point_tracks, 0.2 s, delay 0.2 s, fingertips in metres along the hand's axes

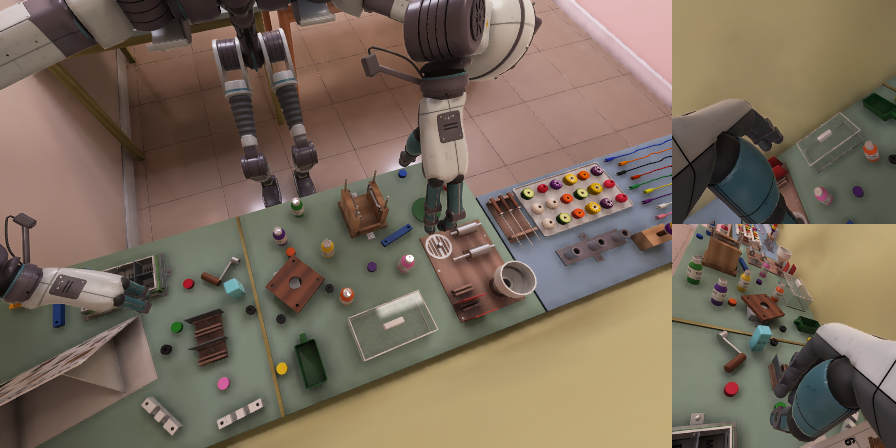R -429 157 640, 4 41 91, 98 16 -12, 13, tips 22 41 154, 29 75 155, 6 75 154. L 152 -60 544, 0 42 91, -27 -87 41, 119, tips 22 14 152, 30 -130 154, 6 -130 154. Base. Camera 767, 0 -42 -91
0: (89.2, 283.8, 0.531)
1: (126.6, 295.1, 0.642)
2: (140.6, 298.0, 0.638)
3 thumb: (0.022, 0.041, 0.154)
4 index: (0.029, 0.075, 0.155)
5 middle: (0.006, 0.075, 0.154)
10: (440.0, 146.2, 0.435)
11: (404.8, 159.5, 0.572)
12: (434.5, 223.2, 0.516)
13 thumb: (0.022, 0.014, 0.152)
14 index: (0.030, -0.130, 0.154)
15 middle: (0.006, -0.130, 0.154)
base: (0.000, 0.000, 0.000)

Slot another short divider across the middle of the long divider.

0: (105.1, 298.6, 0.519)
1: (140.9, 305.6, 0.632)
2: (152.4, 313.4, 0.624)
3 thumb: (0.022, 0.042, 0.154)
10: (439.9, 146.2, 0.435)
11: (404.7, 159.5, 0.572)
12: (434.3, 223.1, 0.516)
